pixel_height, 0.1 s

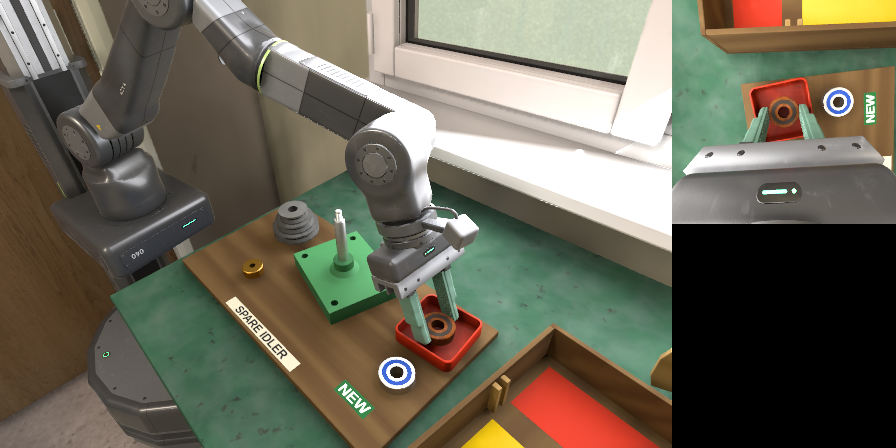R 86 441 363, 23 93 -28, -77 0 -63, 43. Camera 482, -5 60 79, 100 9 0

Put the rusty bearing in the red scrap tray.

R434324033500500500490
